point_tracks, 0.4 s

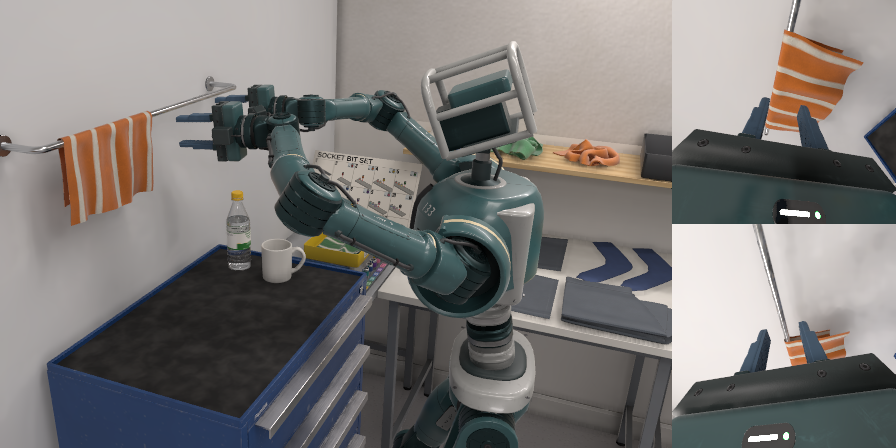R -257 -254 1537, -97 -3 23, 5 93 36, 41. L -304 -187 1368, -97 -4 23, 5 93 36, 40. Base. Camera 973, 2 -93 -37
0: (272.0, 110.3, 1.510)
1: (219.9, 96.9, 1.527)
2: (222.9, 123.7, 1.548)
10: (240.1, 130.6, 1.341)
11: (185.9, 144.7, 1.379)
12: (182.1, 115.5, 1.357)
base: (0.000, 0.000, 0.000)

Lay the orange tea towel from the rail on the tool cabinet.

0: (271.9, 110.3, 1.511)
1: (219.9, 96.9, 1.527)
2: (222.8, 123.8, 1.549)
10: (240.0, 130.6, 1.341)
11: (185.9, 144.7, 1.380)
12: (182.0, 115.5, 1.358)
base: (0.012, 0.068, -0.047)
